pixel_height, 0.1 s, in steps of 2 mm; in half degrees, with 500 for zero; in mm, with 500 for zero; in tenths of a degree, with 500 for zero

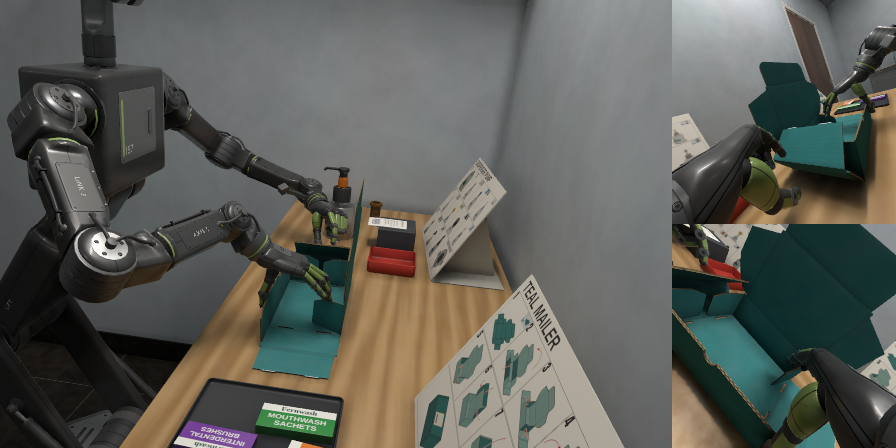R -43 530 1037, 17 98 3, 97 -17 19, 96, tips 15 -19 119, 21 111 121, 4 113 122, -14 116 118, -28 105 102. L 18 516 1339, 7 75 -66, -54 58 61, 29, tips 15 -16 124, 15 -78 125, 6 -44 74, -10 -40 66, -21 -39 60. Base. Camera 1394, 3 32 95, 100 -8 0

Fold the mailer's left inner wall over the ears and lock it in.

R292301428500500504500t500499500i500501499m499500500r502492503l500500500 L323250435498498499499t500500500i500500500m500500500r500500500l500500500 B500500500
